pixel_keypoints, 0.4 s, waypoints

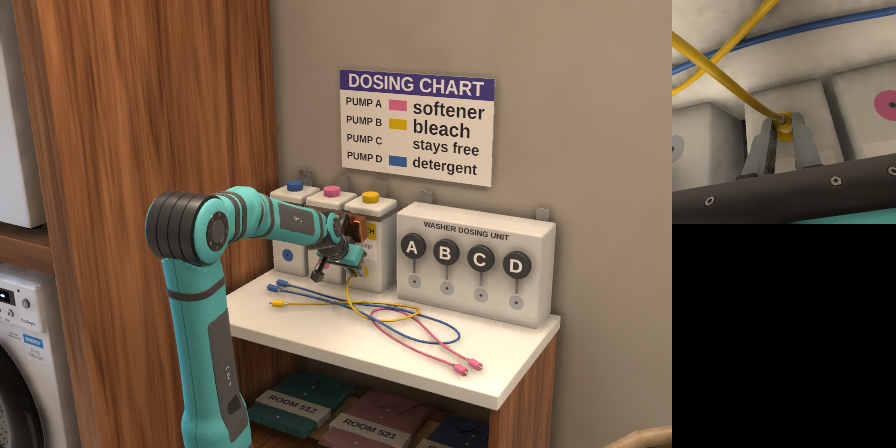R 52 120 2047, 40 47 79, -84 -15 51, 17. Camera 859, -3 -94 -33

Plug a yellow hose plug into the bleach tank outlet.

R501539500524571501515567499
